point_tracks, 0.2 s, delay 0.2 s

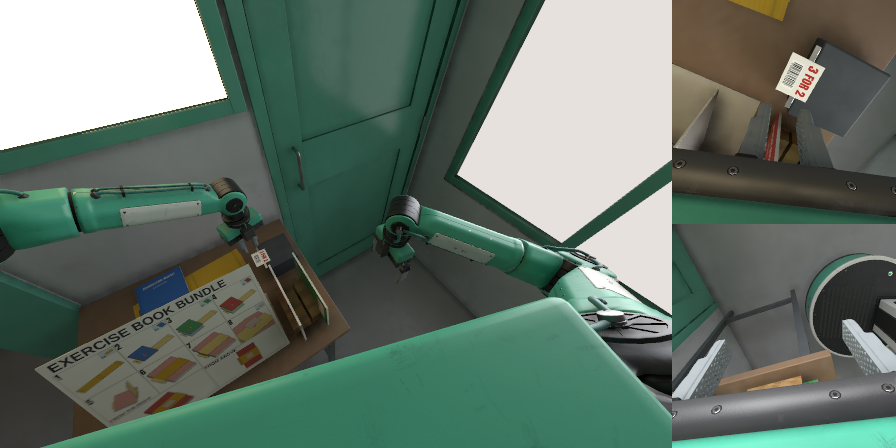R 151 113 689, 0 64 77, 41 70 -58, 110. L -268 67 723, -3 65 76, 67 -55 49, 26. Base. Head -15 50. Camera 784, 0 -63 -77
0: (394.0, 237.5, 0.596)
1: (374.9, 244.8, 0.726)
2: (398.8, 279.9, 0.651)
10: (237.4, 219.3, 0.632)
11: (254.9, 240.3, 0.735)
12: (242.3, 249.2, 0.712)
base: (0.000, 0.000, 0.000)
head: (-0.253, 0.881)

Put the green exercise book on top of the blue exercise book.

0: (394.0, 237.4, 0.596)
1: (374.9, 244.7, 0.726)
2: (398.8, 279.8, 0.651)
10: (268.7, 226.2, 0.595)
11: (283.6, 247.5, 0.697)
12: (270.1, 256.0, 0.678)
base: (0.000, 0.000, -0.001)
